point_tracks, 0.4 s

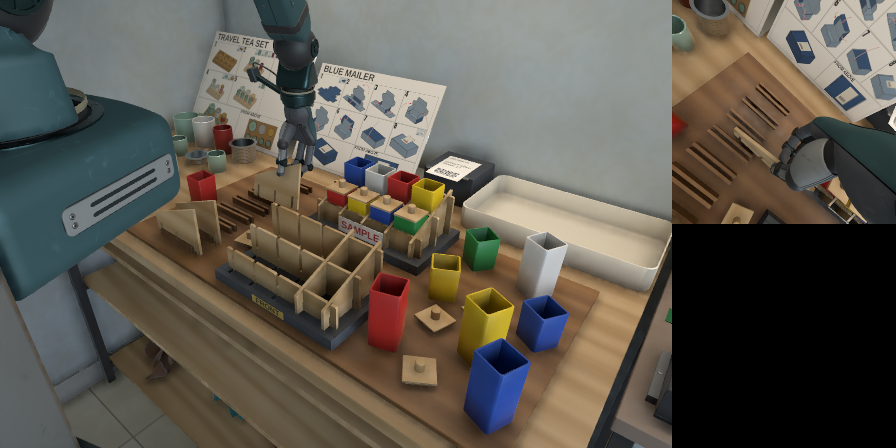R -104 -104 937, -40 92 2, 52 21 83, 0, tips 19 45 122, 22 57 108, 4 59 112. Base. Camera 498, 0 -86 -51
0: (306.4, 114.9, 0.934)
1: (279.4, 169.2, 0.929)
2: (285.6, 172.2, 0.945)
3: (0.019, 0.045, 0.122)
4: (0.022, 0.057, 0.108)
5: (0.004, 0.059, 0.112)
base: (0.000, 0.000, 0.000)

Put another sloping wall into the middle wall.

0: (304.4, 113.9, 0.934)
1: (277.6, 168.4, 0.929)
2: (283.8, 171.3, 0.946)
3: (0.021, 0.076, 0.102)
4: (0.021, 0.048, 0.107)
5: (0.004, 0.051, 0.111)
